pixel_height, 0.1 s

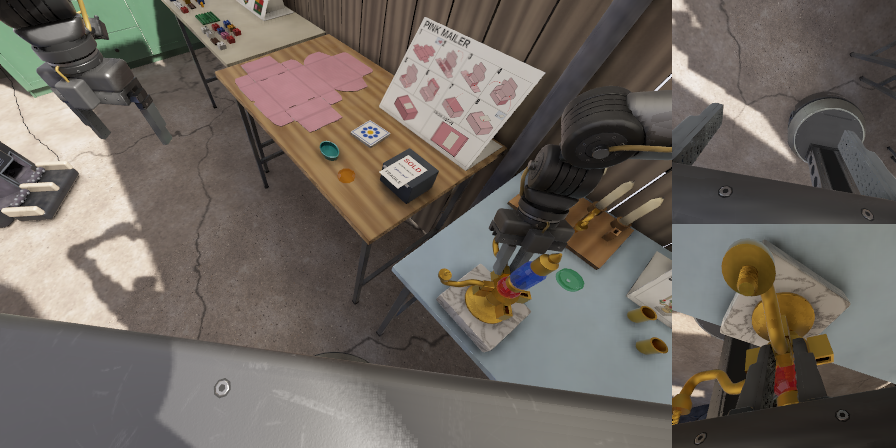R 339 500 219, -6 93 -37, 98 0 -18, 18. L -366 321 403, 0 100 0, 99 0 -12, 110. Base. Camera 635, 0 84 54, 100 0 0

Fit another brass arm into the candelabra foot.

R505267134500500500506 L132132314 B500500500
